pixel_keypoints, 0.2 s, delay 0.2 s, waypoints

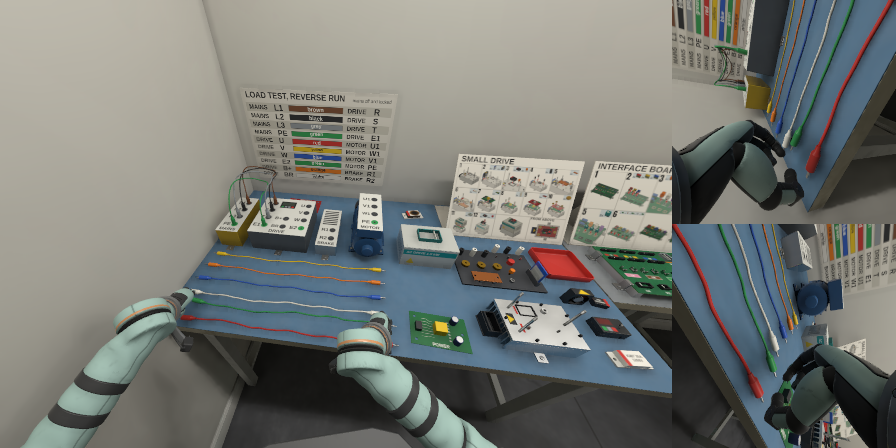R 128 275 539, 49 69 53, 13 -66 74, 11, tips 14 23 91, 14 56 91, 5 37 62. L -407 226 585, -51 60 62, -12 66 -74, 11, tips 15 -23 90, 14 -56 91, 5 -37 63. Base. Head -7 36. Camera 603, 1 -75 -66

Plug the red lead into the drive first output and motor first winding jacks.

R531634506552679503551660503t501500500i500500500m500500499 L349600503342635507347622497t500500500i501499500m500500500 B499499500
